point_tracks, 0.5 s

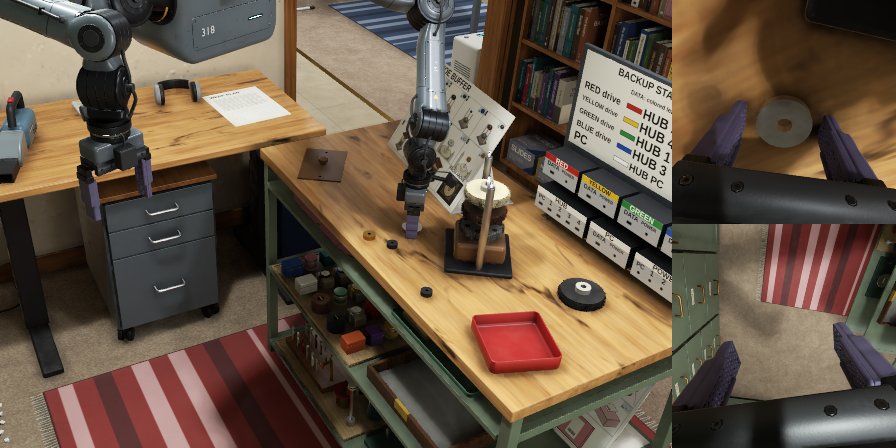R -370 -41 1348, -3 84 54, 66 -39 64, 94. L 195 4 2018, -4 84 54, -12 53 -84, 72. Base. Camera 1099, 3 -84 -54
0: (110.0, 135.6, 1.283)
1: (89.8, 211.5, 1.311)
2: (145.6, 186.9, 1.384)
10: (415.3, 184.0, 1.954)
11: (410.2, 234.4, 1.980)
12: (411.7, 215.4, 2.057)
base: (0.000, 0.000, 0.000)

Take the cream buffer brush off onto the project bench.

10: (422.0, 156.0, 1.905)
11: (416.8, 206.5, 1.937)
12: (417.9, 191.2, 2.001)
